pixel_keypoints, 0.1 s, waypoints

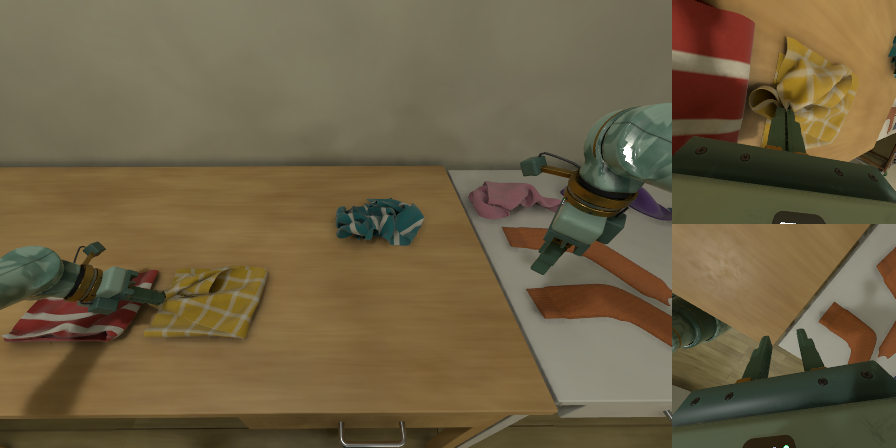R 341 55 479, 0 70 71, 65 -54 53, 36. L -396 165 647, 53 40 75, 84 -38 -39, 1. Base. Head 0 45. Camera 1409, 0 -71 -71

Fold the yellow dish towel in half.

R751465501701564500711534501 L266590493330609496325612492 B500500500 E495502
